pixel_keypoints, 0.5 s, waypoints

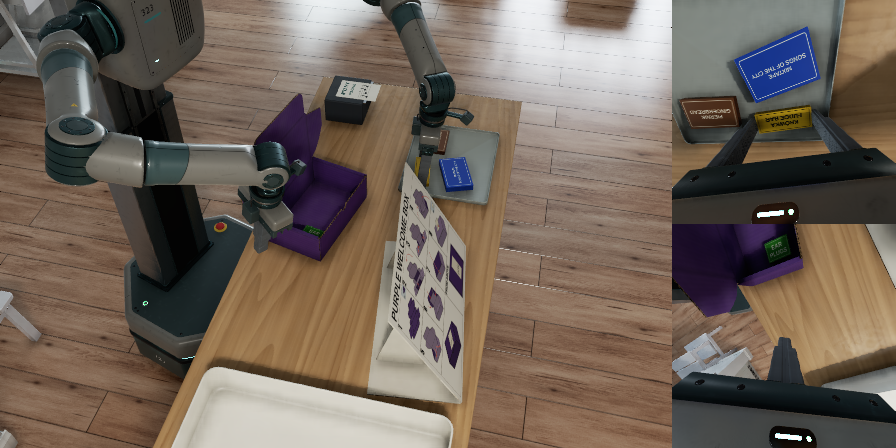R -160 46 1567, -14 60 79, 60 69 -41, 0. L 228 -146 1926, -4 67 74, -14 73 -66, 99. Base. Camera 1345, -4 -68 -73

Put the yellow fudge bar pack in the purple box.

R428479500421524501428536499 L576330454567407458573364456 B500500500
